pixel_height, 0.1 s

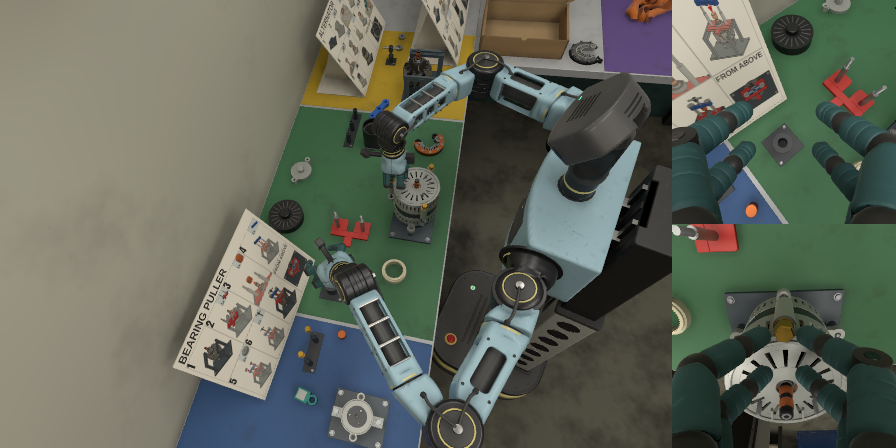R 53 1022 676, 9 100 -2, 26 0 97, 19, tips 18 -17 131, 19 17 131, -19 17 131, -19 -17 131. L -145 962 409, -39 74 54, 81 0 58, 47, tips 19 32 131, 19 -32 131, -19 -32 131, -19 32 131. Base. Camera 1198, -11 88 47, 99 12 0

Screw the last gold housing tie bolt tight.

R397177173500444500492t500503500i500496500m500497500r500504500 L324261236t500500500i500500500m500500500r500500500 B500500500
